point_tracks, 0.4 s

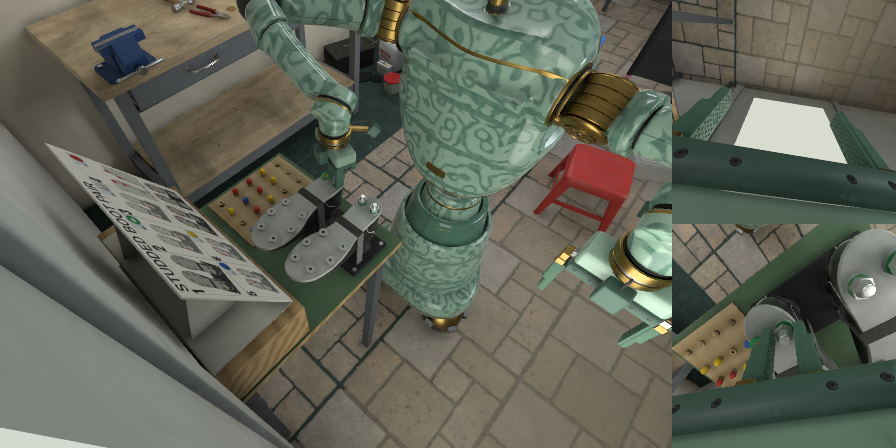R 1 -109 905, 2 57 82, 43 73 -53, 22. L 356 120 545, 2 58 82, 69 58 -43, 110. Base. Camera 830, -2 -58 -82
0: (334.0, 138.9, 0.807)
1: (331.5, 171.3, 0.916)
2: (339.1, 183.1, 0.894)
10: (636.3, 266.6, 0.447)
11: (630.8, 339.7, 0.517)
12: (542.2, 277.8, 0.573)
base: (0.000, 0.000, 0.000)

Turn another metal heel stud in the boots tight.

0: (334.0, 138.8, 0.806)
1: (329.6, 170.3, 0.918)
2: (341.1, 184.0, 0.892)
10: (636.3, 266.7, 0.447)
11: (630.7, 339.8, 0.517)
12: (542.2, 277.9, 0.573)
